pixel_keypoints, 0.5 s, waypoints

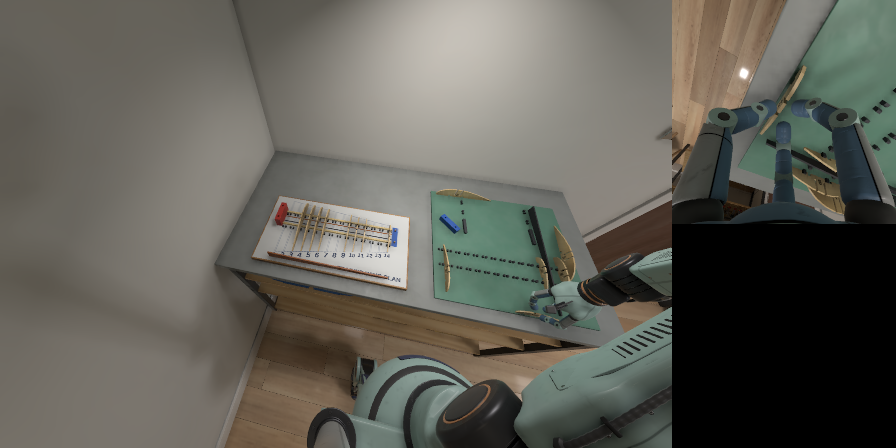R 604 255 654, -2 59 81, 21 -79 58, 20, tips 0 -18 147, 15 9 146, -16 9 147. Base. Camera 737, 0 -54 -84

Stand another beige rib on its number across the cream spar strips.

R734612529701639529698622521t500500500i500500500m500500501 B500500500
